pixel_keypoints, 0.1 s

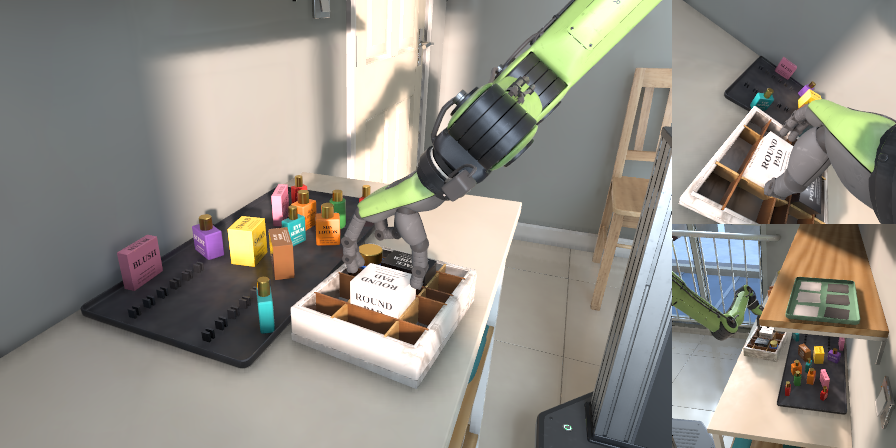R 62 57 625, 0 89 45, -85 -23 47, 69, tips 15 4 124, 24 88 125, 6 89 125, -10 42 58. Base. Camera 1189, -1 -91 -41

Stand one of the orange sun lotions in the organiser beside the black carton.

R548410485576559488513529490t501500500i500500500m500500500r500498506 B500500500
